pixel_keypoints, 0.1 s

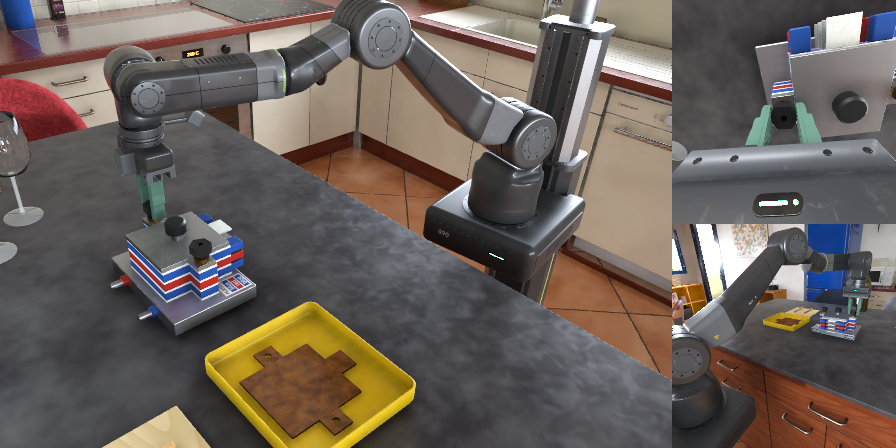R -305 -28 982, -4 85 53, 62 44 -65, 28. Base. Camera 628, 4 -85 -53

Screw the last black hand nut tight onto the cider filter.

R308375500311463504326486495 B500500500
